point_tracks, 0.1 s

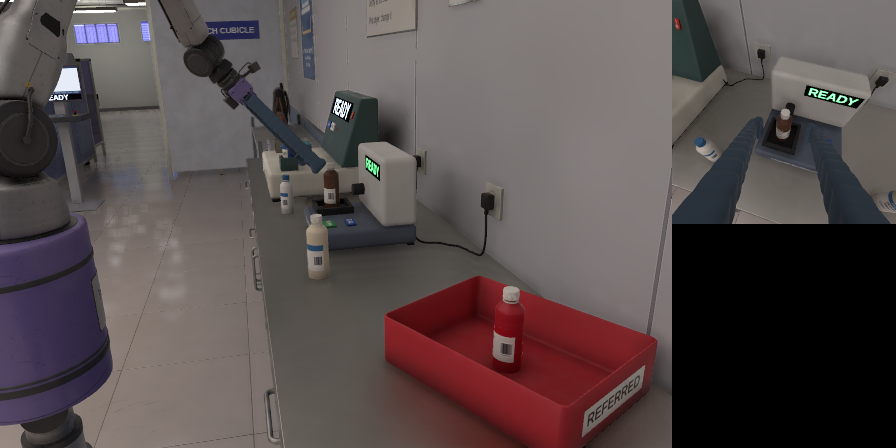R -78 -189 1594, 65 62 45, 36 27 -89, 99. Camera 1399, -4 -95 -30
0: (280.4, 131.0, 1.540)
1: (302.5, 155.8, 1.647)
2: (315.1, 162.6, 1.541)

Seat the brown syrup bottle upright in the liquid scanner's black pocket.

0: (270.5, 120.3, 1.522)
1: (293.4, 146.4, 1.629)
2: (305.4, 152.5, 1.522)
